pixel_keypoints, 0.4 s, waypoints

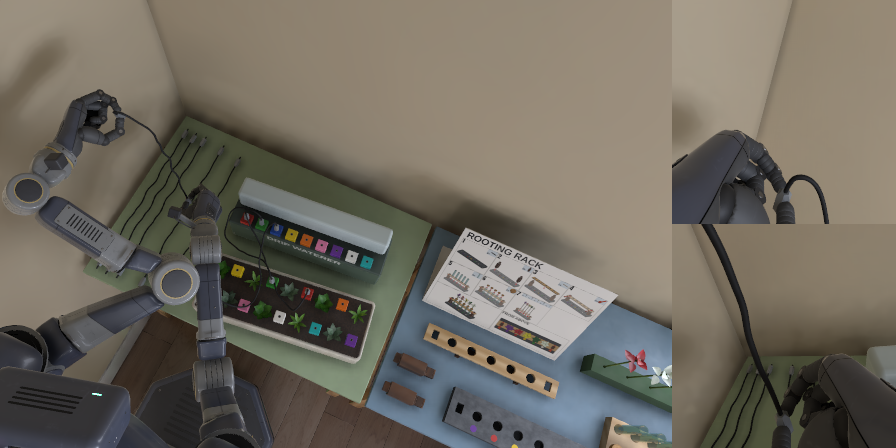R -397 -64 1361, -69 -12 71, 50 -80 35, 2, tips 18 34 106, 20 57 108, 7 44 67, -10 40 60, -21 39 54. L -422 -218 1007, 71 -27 65, 30 95 7, 2, tips 17 -34 107, 18 -58 109, 6 -45 63, -10 -43 56, -22 -42 51. Base. Camera 1477, 8 -35 -93

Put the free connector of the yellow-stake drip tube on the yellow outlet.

R376470499351467501355460499t502516490i502484489m500500497r500501497l500501498 L226349504291343504288331504t502490495i502510494m500501500r500500500l501501500
